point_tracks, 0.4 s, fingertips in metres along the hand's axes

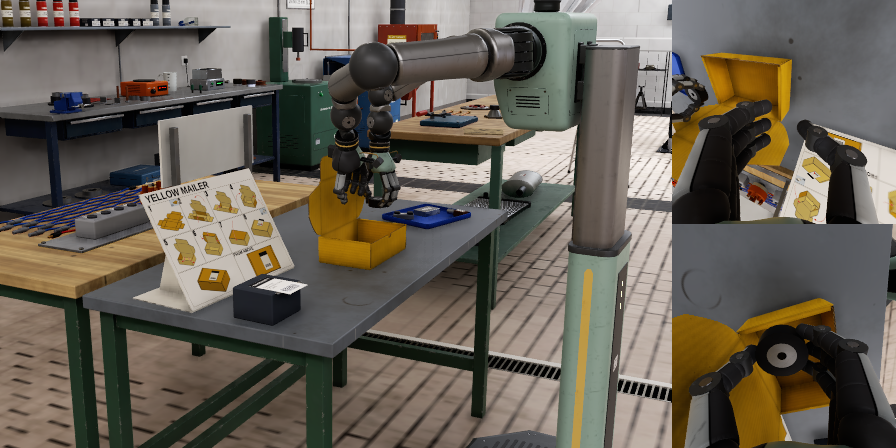R 128 -72 2421, 0 97 24, 77 15 -62, 52, tips 0 -37 145, 23 22 147, 0 32 146, -23 23 147. L 33 -81 2121, 4 79 61, -49 55 -68, 30, tips 0 25 145, 23 -22 146, 0 -23 147, -23 -23 147. Base. Camera 661, 0 -97 -24
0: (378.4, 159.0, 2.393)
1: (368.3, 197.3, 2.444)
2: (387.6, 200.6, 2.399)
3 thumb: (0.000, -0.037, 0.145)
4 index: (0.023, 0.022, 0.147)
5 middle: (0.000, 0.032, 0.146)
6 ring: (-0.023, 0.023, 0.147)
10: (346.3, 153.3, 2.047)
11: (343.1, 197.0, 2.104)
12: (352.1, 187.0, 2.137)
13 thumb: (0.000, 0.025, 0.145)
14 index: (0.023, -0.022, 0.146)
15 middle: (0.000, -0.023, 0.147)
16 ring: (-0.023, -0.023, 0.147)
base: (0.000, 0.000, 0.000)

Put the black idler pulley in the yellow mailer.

0: (372.1, 167.1, 2.372)
1: (363.0, 206.2, 2.415)
2: (380.4, 208.2, 2.388)
3 thumb: (0.000, -0.025, 0.142)
4 index: (0.023, 0.015, 0.145)
5 middle: (0.000, 0.026, 0.146)
6 ring: (-0.023, 0.016, 0.145)
10: (346.2, 153.4, 2.046)
11: (342.9, 197.1, 2.103)
12: (351.9, 187.2, 2.137)
15 middle: (0.000, -0.022, 0.147)
